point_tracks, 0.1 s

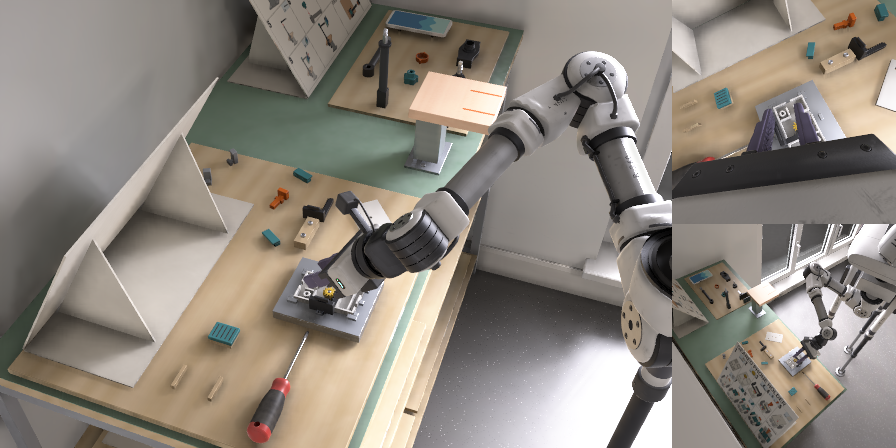R -25 75 1216, -59 23 78, 56 -58 60, 28. Base. Camera 1841, 0 -72 -70
0: (367.1, 256.3, 1.123)
1: (309.6, 281.7, 1.201)
2: (327.6, 262.3, 1.230)
base: (0.000, 0.000, 0.000)

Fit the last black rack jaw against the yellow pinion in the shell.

0: (357.4, 250.4, 1.129)
1: (299.0, 273.7, 1.211)
2: (332.7, 248.4, 1.249)
